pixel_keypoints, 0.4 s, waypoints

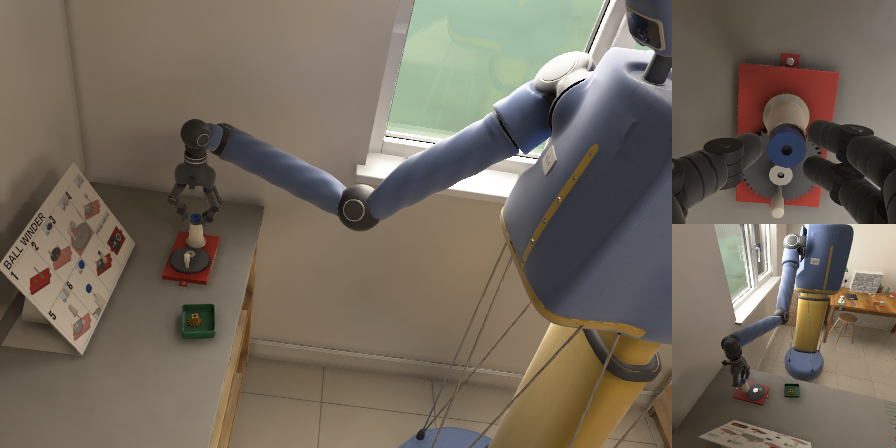R -401 -26 1755, -14 78 60, 99 13 7, 32, tips 0 -28 176, 15 27 178, -15 26 178. Base. Camera 1237, 14 -78 -61

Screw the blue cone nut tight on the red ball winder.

R360434500348486497370485504t500500500i500500500m500500500 B500500500
